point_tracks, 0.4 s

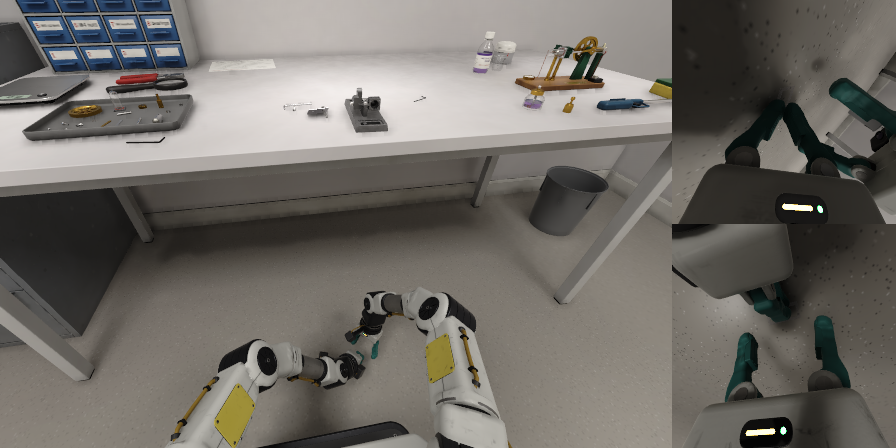R 93 402 964, -16 88 46, -78 -39 48, 64. L 75 442 966, 43 19 88, 44 -90 -2, 0. Camera 973, 0 -77 -64
0: (371.2, 319.4, 0.909)
1: (374.3, 353.9, 0.943)
2: (352.9, 338.7, 0.984)
10: (343.1, 366.7, 0.860)
11: (359.4, 355.3, 0.965)
12: (356.7, 360.8, 0.966)

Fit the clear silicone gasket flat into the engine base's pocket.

0: (370.8, 323.1, 0.921)
1: (371.3, 357.6, 0.951)
2: (352.5, 344.3, 0.986)
10: (343.0, 367.2, 0.860)
11: (359.3, 356.0, 0.966)
12: (356.5, 361.4, 0.966)
